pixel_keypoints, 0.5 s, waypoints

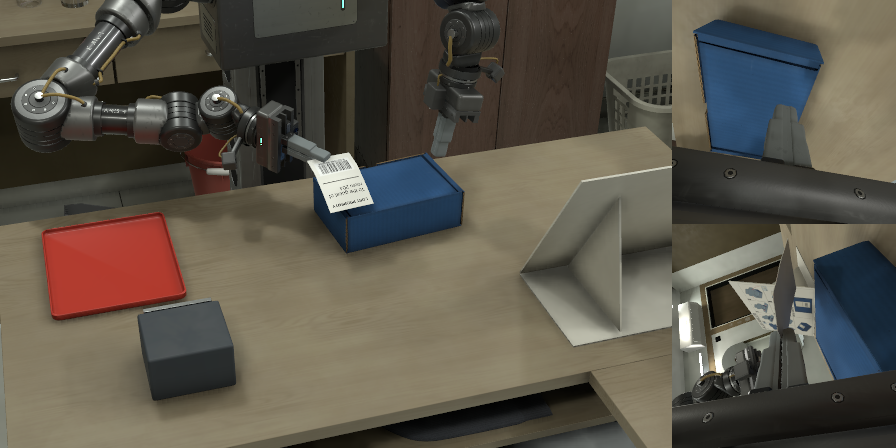R -24 -110 1820, 83 40 -38, -5 74 67, 0. L 174 -128 1830, -19 86 47, 38 50 -77, 0. Base. Camera 1045, 0 -83 -55

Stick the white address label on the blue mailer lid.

R465364536522392536521409538 L603297496589400495582390498 B500500500
